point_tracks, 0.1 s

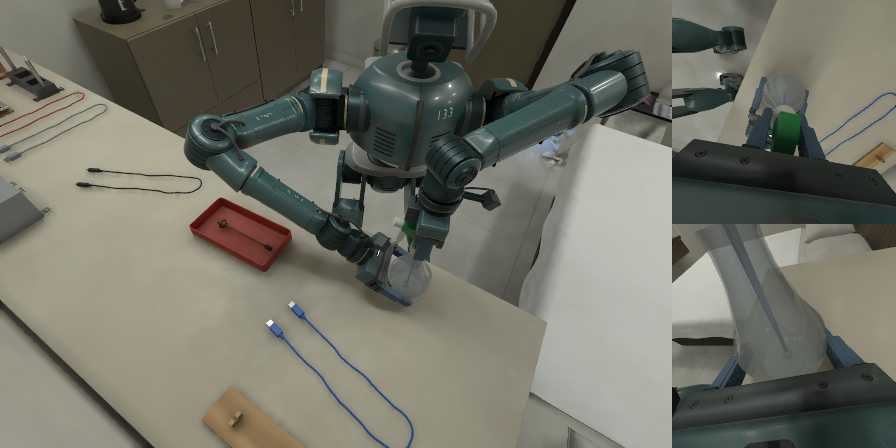R 165 129 764, 82 54 21, -33 73 -59, 91. L 164 42 660, -3 63 77, -26 74 -62, 33. Base. Camera 704, 3 -63 -77
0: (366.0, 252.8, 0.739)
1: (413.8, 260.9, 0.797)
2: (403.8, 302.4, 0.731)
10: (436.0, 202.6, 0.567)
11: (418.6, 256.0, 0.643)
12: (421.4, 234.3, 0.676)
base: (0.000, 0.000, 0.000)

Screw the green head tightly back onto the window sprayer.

0: (366.0, 252.9, 0.739)
1: (413.6, 261.8, 0.795)
2: (404.0, 301.7, 0.732)
10: (435.9, 202.9, 0.568)
11: (418.3, 249.1, 0.655)
12: (421.5, 241.4, 0.667)
